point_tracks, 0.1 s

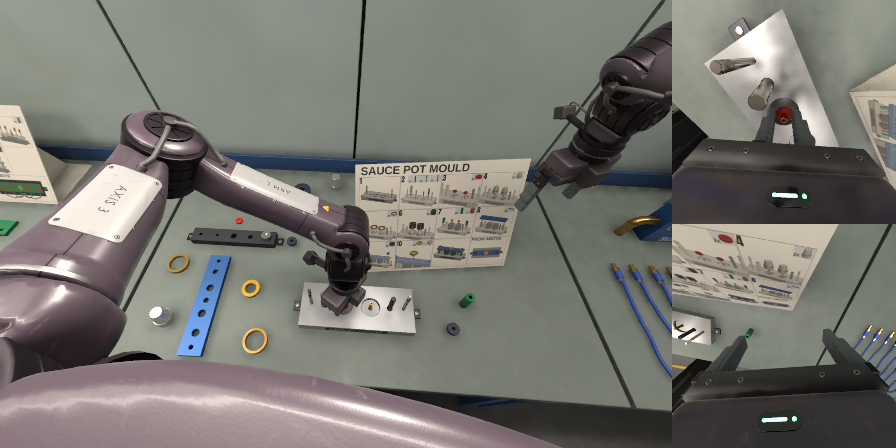R 439 -54 586, 0 58 81, 96 -23 16, 110. L 19 193 687, 0 58 81, 60 -65 47, 23. Base. Camera 1579, 0 -58 -81
0: (586.8, 151.6, 0.489)
1: (518.5, 203.8, 0.575)
2: (570.9, 190.6, 0.596)
10: (344.0, 281.4, 0.590)
11: (347.8, 295.0, 0.697)
12: (337.4, 308.6, 0.677)
base: (0.000, 0.000, 0.000)

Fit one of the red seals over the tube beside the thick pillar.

0: (586.7, 151.6, 0.488)
1: (518.4, 203.9, 0.575)
2: (570.9, 190.6, 0.596)
10: (343.7, 282.4, 0.594)
11: (347.4, 296.0, 0.701)
12: (337.5, 309.1, 0.681)
